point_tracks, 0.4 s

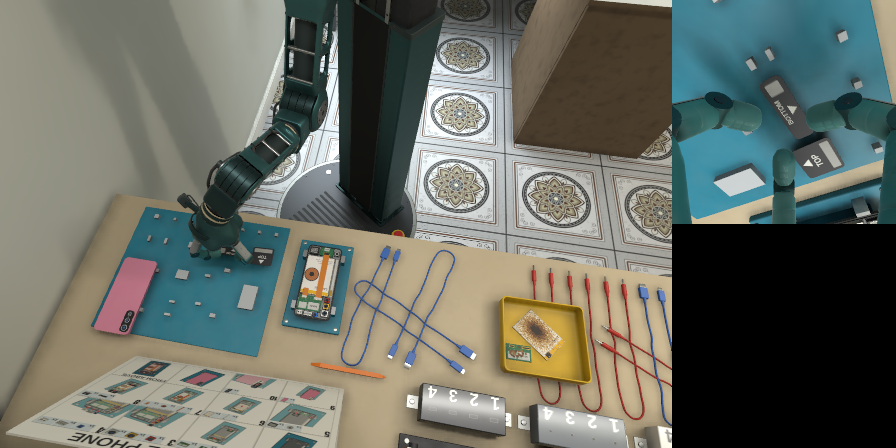R -231 58 923, 2 48 88, 93 -34 16, 37, tips 0 -27 137, 23 13 137, -23 13 136. Base. Camera 860, -1 -48 -88
0: (214.9, 223.3, 0.818)
1: (217.0, 254.0, 0.918)
2: (242.2, 244.9, 0.928)
3: (0.000, -0.027, 0.137)
4: (0.023, 0.013, 0.137)
5: (-0.023, 0.013, 0.136)
base: (0.000, 0.000, 0.000)

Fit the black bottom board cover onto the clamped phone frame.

0: (217.5, 227.9, 0.835)
1: (218.9, 257.8, 0.935)
2: (243.6, 248.7, 0.945)
3: (0.000, -0.027, 0.136)
5: (-0.024, 0.013, 0.136)
